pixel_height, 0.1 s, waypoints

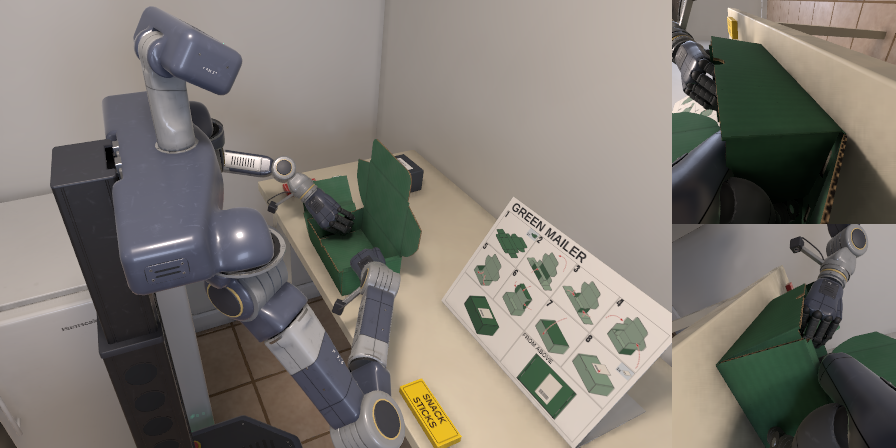R 103 853 942, 34 83 44, -49 -25 84, 16, tips 15 36 122, 21 68 125, 4 66 124, -12 64 122, -28 66 109. L 36 856 1148, 68 69 26, -32 -4 95, 0, tips 14 -39 124, 21 -52 126, 3 -50 124, -13 -47 121, -28 -49 110. Base. Camera 881, 1 59 81, 100 -2 0

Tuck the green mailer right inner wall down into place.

R373278029505499502486t507526488i499477491m500487494r500492497l500500500 L343230021500501501501t505463479i497526487m502509495r501505498l500500500 B501500500
